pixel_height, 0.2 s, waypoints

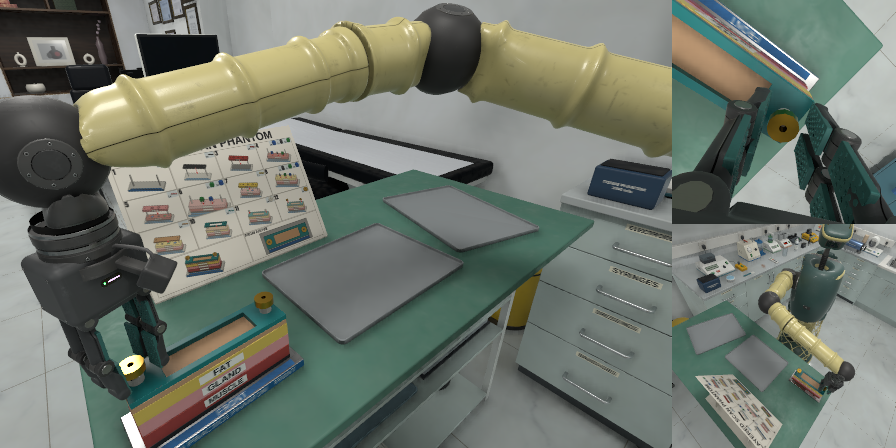R -234 298 274, -1 100 1, -47 0 -88, 34. Camera 431, -1 44 90, 100 2 0

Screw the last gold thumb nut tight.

R128360131500448499500
